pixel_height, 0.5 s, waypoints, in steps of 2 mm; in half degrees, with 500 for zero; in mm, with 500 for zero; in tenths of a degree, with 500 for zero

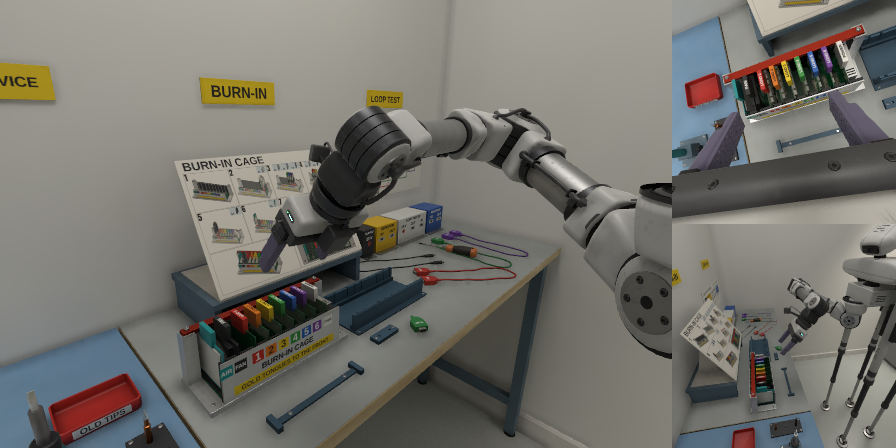R -58 206 507, -44 77 46, 77 6 64, 90. Base. Camera 1311, 0 29 96, 100 -1 0

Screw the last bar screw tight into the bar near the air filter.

R303253555508491498500 B500500500
